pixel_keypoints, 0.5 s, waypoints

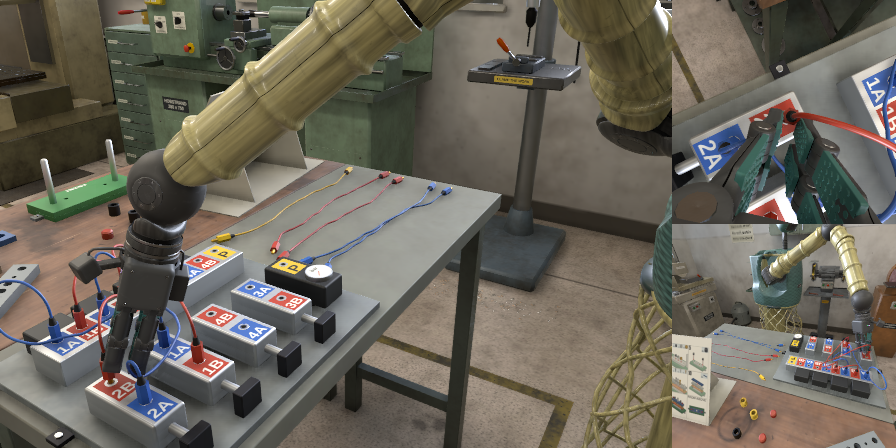R -264 164 729, -31 89 32, -27 -41 87, 14. Camera 548, -1 -91 -42

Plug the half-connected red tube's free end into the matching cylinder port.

R313598515294725523294709506
